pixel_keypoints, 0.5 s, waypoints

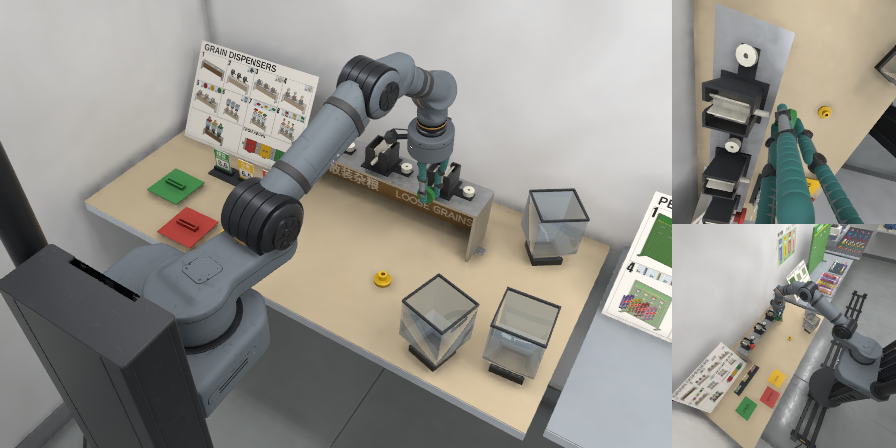R 217 -75 1473, 7 65 75, 46 65 -61, 25. Base. Camera 1164, -1 -72 -69

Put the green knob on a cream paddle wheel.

R595392506590443499594451510 B500500500
